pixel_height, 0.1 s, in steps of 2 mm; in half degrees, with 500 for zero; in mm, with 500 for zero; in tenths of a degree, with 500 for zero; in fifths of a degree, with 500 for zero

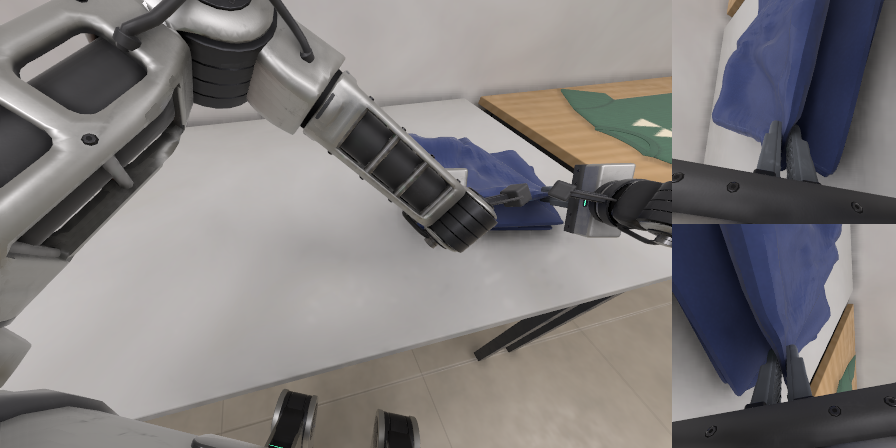R 418 322 367, 8 58 81, -3 -81 59, 8. L 200 322 357, 29 55 78, 3 81 -58, 8. Base. Head 10 48. Camera 1188, 0 74 67, 100 0 0

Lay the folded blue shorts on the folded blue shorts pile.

R550196431500499501498 L439199431500500500498 B500500500
